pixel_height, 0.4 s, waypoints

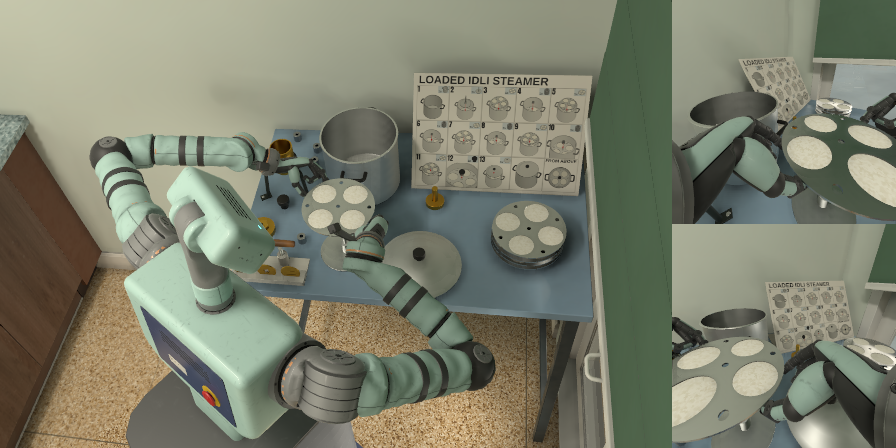R -86 1246 965, -44 71 55, 77 -2 64, 28, tips 13 11 104, 12 68 106, 5 37 63. L -192 1246 1090, 48 70 -52, -75 2 -66, 27, tips 12 -12 104, 13 -66 105, 5 -37 61. Base. Camera 1412, -9 78 62, 99 12 0

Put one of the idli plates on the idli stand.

R363233145500500500499t501500501i501499499m500500500 L318194145500500500500t501500500i500500500m500500499 B500500500
